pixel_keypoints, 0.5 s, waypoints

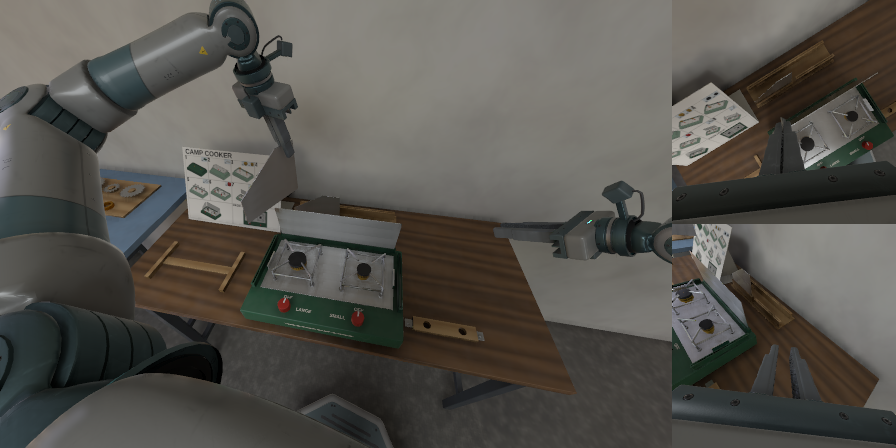R 413 15 563, -40 -2 92, 85 -38 36, 20. L -125 -189 590, 16 51 85, 83 40 -39, 1. Base. Head 23 46. Camera 708, 0 -69 -72

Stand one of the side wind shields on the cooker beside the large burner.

R730512500 L401386576422437572418437562 B500500500 E500500
